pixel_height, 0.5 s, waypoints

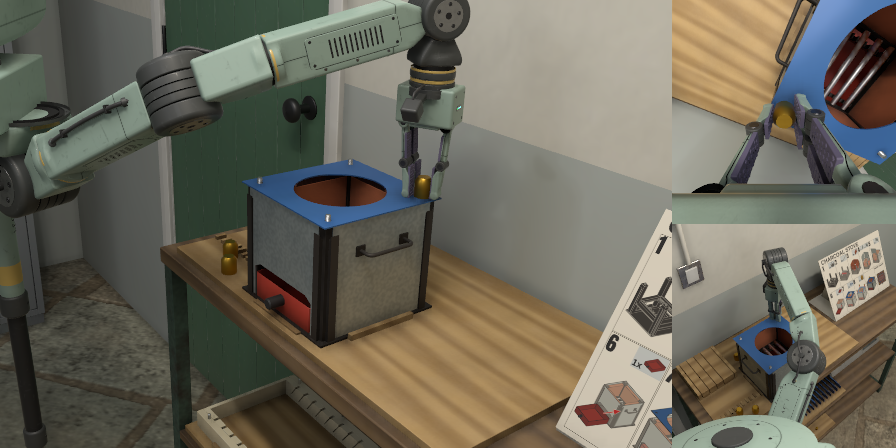R 143 384 1072, 0 100 -1, -89 1 45, 25. Base. Camera 600, 1 39 92, 100 -4 0

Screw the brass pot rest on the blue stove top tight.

R422183216501556500515 B500500500
